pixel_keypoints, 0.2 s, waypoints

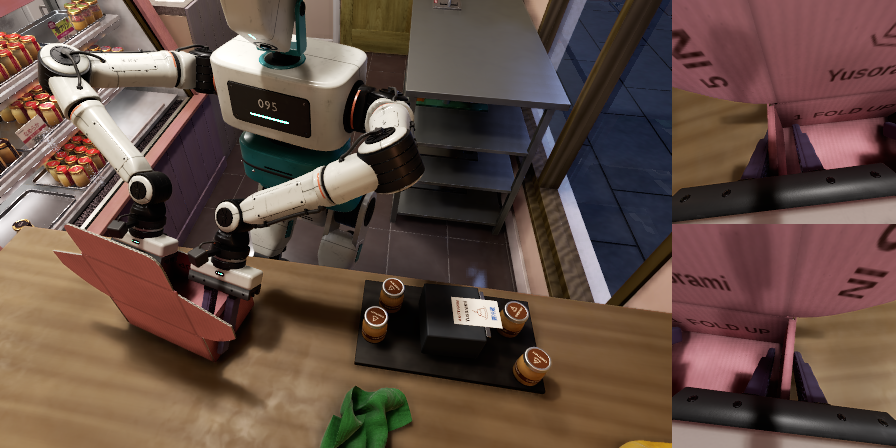R -420 172 852, -23 94 27, -91 -30 27, 32. L -239 231 784, -23 95 21, -93 -27 24, 32. Base. Camera 767, 1 -69 -73

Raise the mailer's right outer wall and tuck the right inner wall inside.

R307537496308623490289610490 L388591500367669500389682500 B500500500
